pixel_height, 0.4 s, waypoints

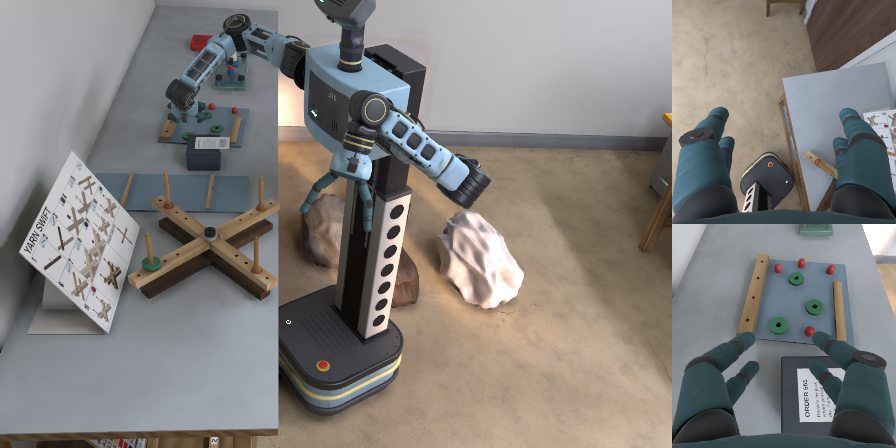R -423 1040 1882, -8 71 70, 99 -1 12, 58, tips 19 -38 131, 19 37 131, -19 37 131, -19 -37 131. L 59 760 1007, -21 88 -43, -98 -16 15, 112, tips 19 66 131, 19 -66 131, -19 -66 131, -19 66 131. Base. Camera 1196, 5 61 79, 100 -7 0

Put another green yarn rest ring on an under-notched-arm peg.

R187110118501537500501t500501499i500500500m500500500r500500500 L336213436500500500500
